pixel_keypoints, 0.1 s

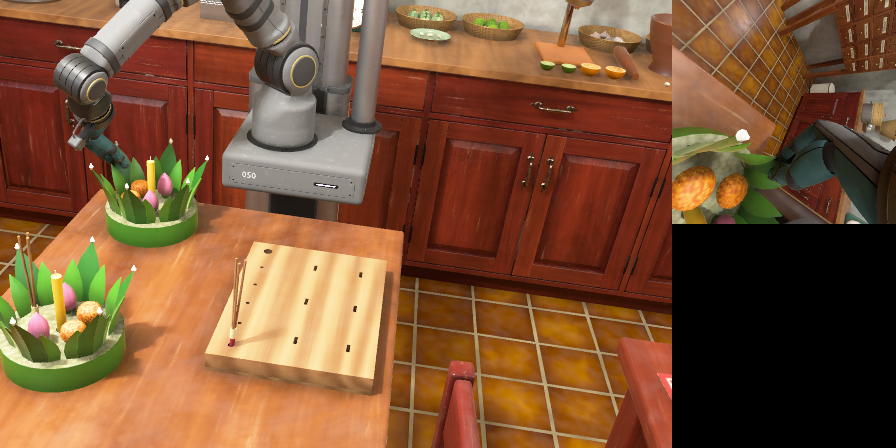R -393 -111 1304, 48 62 63, -74 -10 66, 2, tips 12 30 105, 18 44 106, 4 44 106. Camera 678, 9 -86 -49

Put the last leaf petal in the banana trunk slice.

R238340501t500498500i500500500m500501500
